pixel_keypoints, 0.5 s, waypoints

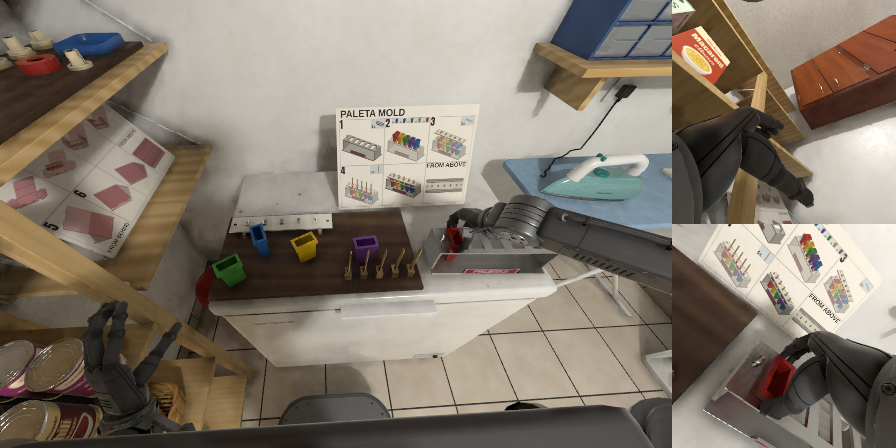R 302 32 609, -3 64 77, 2 -77 64, 59, tips 12 2 104, 20 74 106, 5 74 105, -9 36 47, -18 35 43. L -280 144 365, 10 -80 59, 30 59 75, 81, tips 13 10 103, 18 -89 104, 3 -90 105, -11 -90 102, -24 -88 86. Base. Head -3 50. Camera 588, 0 -64 -77

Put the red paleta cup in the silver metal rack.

R643462485627537479615493494t500494500i500507500m500508500r500498508l500498504 L260793500340654500282625500t500500500i500500500m500500500r500500500 B500500500 E501500
